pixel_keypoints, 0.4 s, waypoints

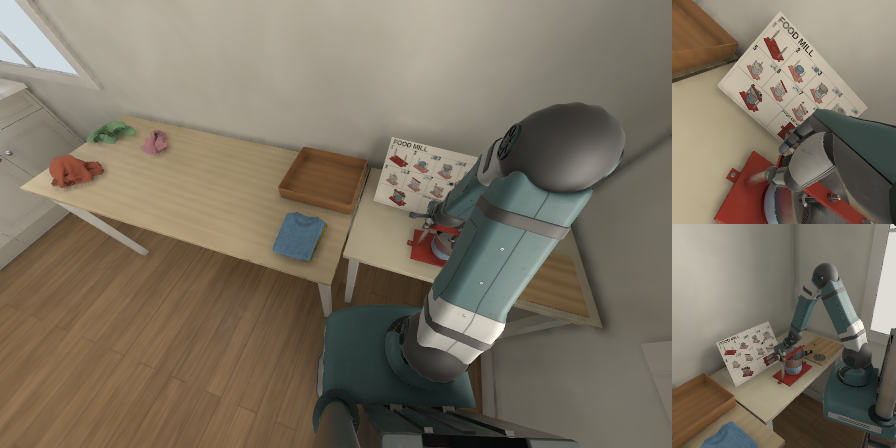R 335 -5 832, 0 56 83, 38 -77 52, 15, tips 17 26 124, 15 68 125, 7 43 74. Base. Head 2 56. Camera 863, 0 -55 -83

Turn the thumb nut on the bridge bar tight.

R614474482598511482601497488t499499500i500499500m500500500 E500500
